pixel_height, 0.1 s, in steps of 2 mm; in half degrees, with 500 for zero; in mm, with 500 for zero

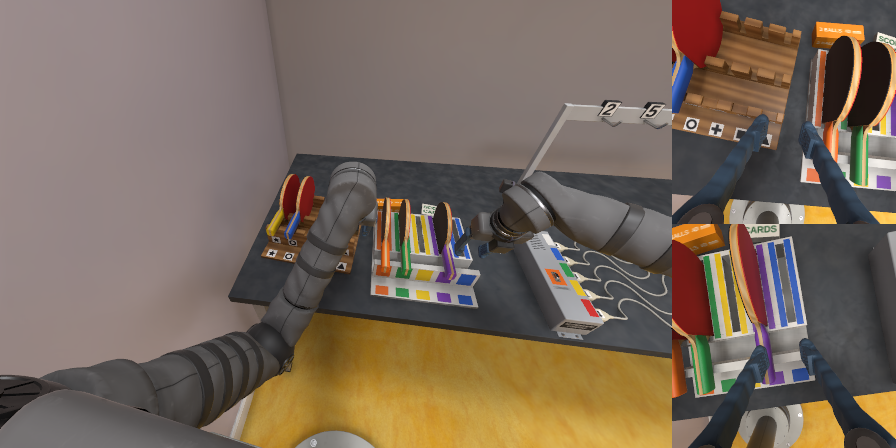R 340 500 418, 5 92 38, 99 0 -15, 42. L 48 490 483, 8 87 49, 99 0 -16, 42. Camera 1430, 0 70 71, 100 0 0

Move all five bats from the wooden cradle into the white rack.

R470248465 L329220470497503501500
